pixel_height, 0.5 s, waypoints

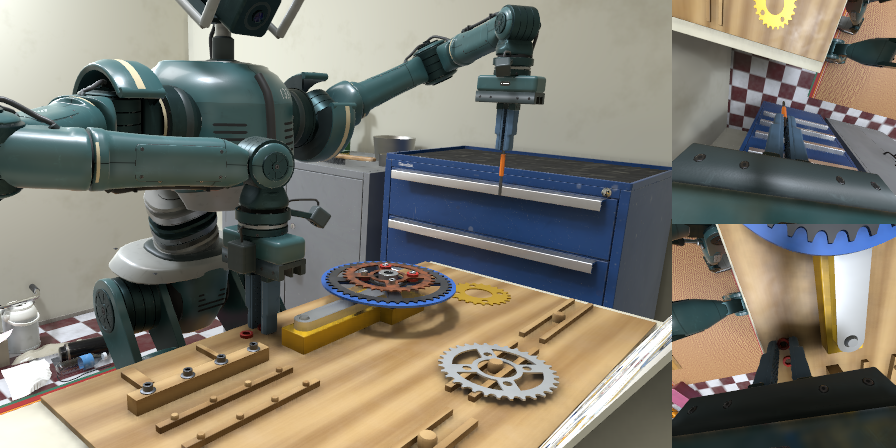R -86 301 700, 0 100 -1, 74 0 -67, 16. L 312 88 1052, 0 100 0, -76 0 65, 4. Base. Camera 321, 1 23 97, 100 -4 0

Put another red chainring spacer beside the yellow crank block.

R261320020500500500511 L504143233500500500496 B500500500
